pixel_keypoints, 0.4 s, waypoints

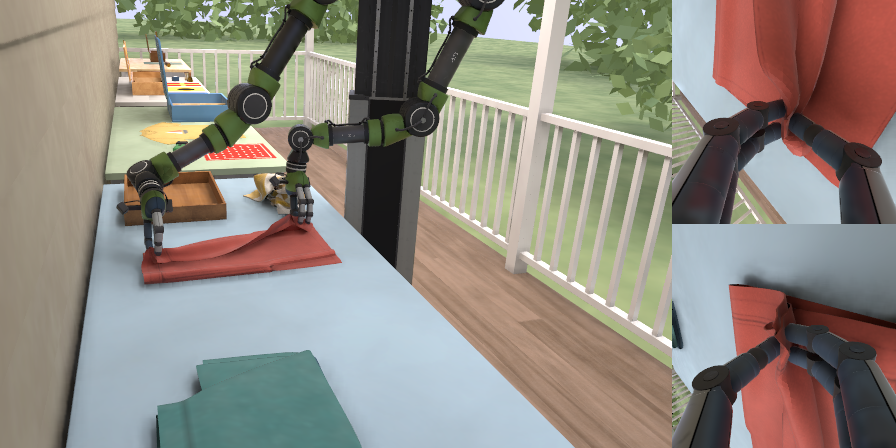R -432 64 1419, 18 93 -31, -43 35 83, 1, tips 0 -9 145, 12 9 146, -12 9 147. L -94 -13 1657, 18 92 -34, -47 38 79, 0, tips 0 12 145, 12 -4 147, -12 -6 147. Base. Camera 598, 4 -94 -34

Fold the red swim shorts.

R318468499323532494320540505t500482500i500518501m500518500 L459434499464495504470487495t500516500i500478499m500480499 B500500500
